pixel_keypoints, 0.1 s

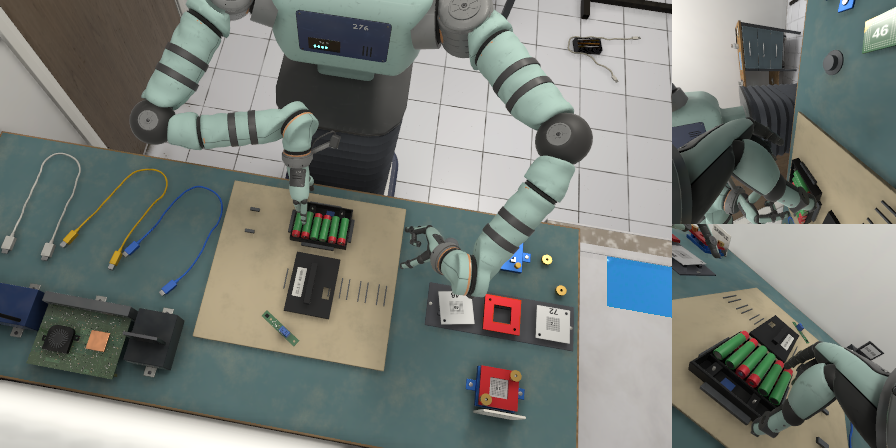R -65 -46 1231, 13 41 90, -18 91 -38, 51, tips 12 -4 104, 12 82 105, 5 37 62. L 154 50 1168, -68 21 70, -17 89 -43, 50, tips 12 3 105, 12 -82 105, 6 -37 62. Base. Camera 1200, 2 -37 -93

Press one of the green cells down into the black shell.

R473430503477448504471484506t500500500i500499500m500500499 L615517500568557499571509501t500500500i500500500m500500500 B500500500
